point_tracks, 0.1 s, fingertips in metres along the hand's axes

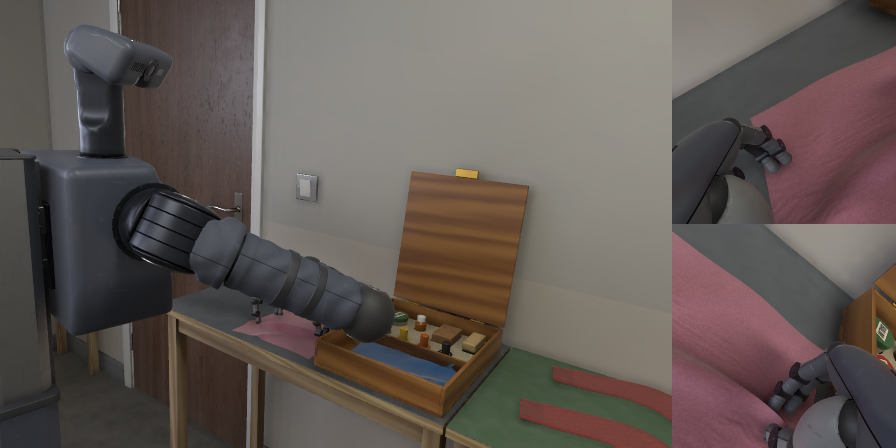R -31 283 1242, -10 97 21, 59 -11 80, 12, tips 15 35 124, 23 59 125, 6 65 124, -10 41 65, -21 40 58. L -185 248 1350, 13 99 9, -60 15 -79, 62, tips 15 -8 124, 24 -85 125, 6 -85 125, -10 -40 66, -21 -39 60. Base. Camera 564, 6 -97 -22
0: (327.2, 290.4, 1.216)
1: (318.6, 337.1, 1.229)
2: (326.4, 333.4, 1.254)
3 thumb: (0.015, 0.035, 0.124)
4 index: (0.023, 0.059, 0.125)
5 middle: (0.006, 0.065, 0.124)
6 ring: (-0.010, 0.041, 0.065)
7 little: (-0.021, 0.040, 0.058)
10: (261.4, 270.6, 1.339)
11: (256.8, 317.9, 1.318)
12: (277.9, 309.1, 1.382)
13 thumb: (0.015, -0.008, 0.124)
14 index: (0.024, -0.085, 0.125)
15 middle: (0.006, -0.085, 0.125)
16 ring: (-0.010, -0.040, 0.066)
17 little: (-0.021, -0.039, 0.060)
base: (0.000, 0.000, 0.000)

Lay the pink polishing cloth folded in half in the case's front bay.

0: (327.2, 290.6, 1.216)
1: (318.6, 337.3, 1.229)
2: (326.6, 333.5, 1.255)
3 thumb: (0.015, 0.035, 0.125)
4 index: (0.024, 0.059, 0.125)
5 middle: (0.006, 0.066, 0.124)
7 little: (-0.021, 0.040, 0.057)
10: (261.4, 271.7, 1.340)
11: (256.8, 319.0, 1.318)
12: (277.9, 310.2, 1.383)
16 ring: (-0.010, -0.040, 0.065)
